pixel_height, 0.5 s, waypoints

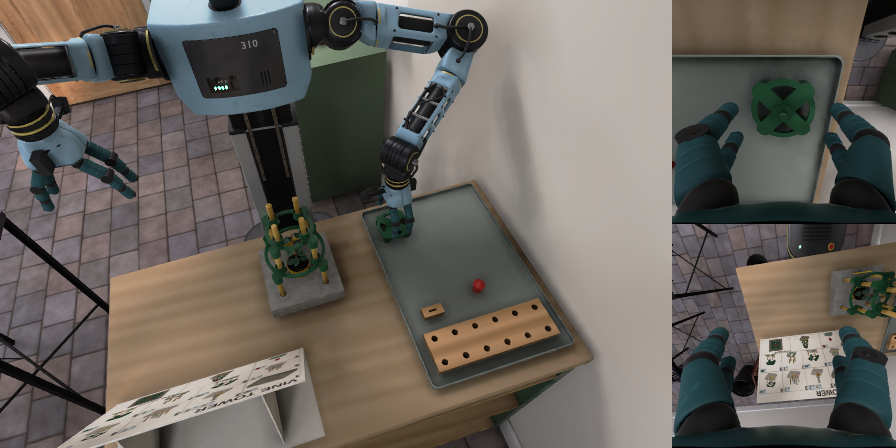R -441 505 453, 0 100 0, 99 0 16, 112, tips 19 -66 131, 19 66 131, -19 66 131, -19 -66 131. L 100 885 663, 0 100 0, -27 0 96, 95, tips 19 56 131, 19 -56 131, -19 -56 131, -19 56 131. Base. Camera 951, -5 81 59, 100 6 0

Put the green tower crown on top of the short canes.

Rt500500500i500500500m500500500r500500500 L392223027500500500501t500500500i500500500m500500500r500500500 B500500500
